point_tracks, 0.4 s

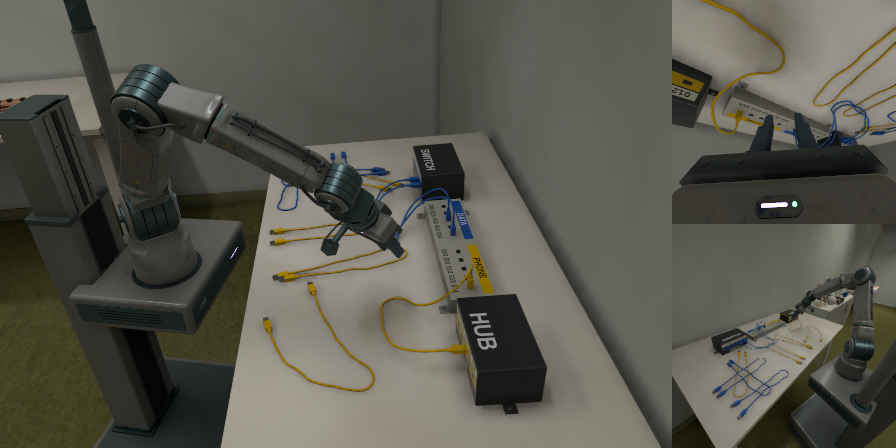R 111 48 1171, 48 49 73, -67 -33 67, 30. Base. Camera 816, -8 -84 -54
0: (363.5, 216.7, 1.084)
1: (398.9, 251.0, 1.154)
2: (380.9, 242.2, 1.187)
base: (0.000, 0.000, 0.000)

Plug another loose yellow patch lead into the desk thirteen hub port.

0: (341.8, 222.3, 1.096)
1: (366.2, 252.5, 1.189)
2: (343.3, 249.5, 1.205)
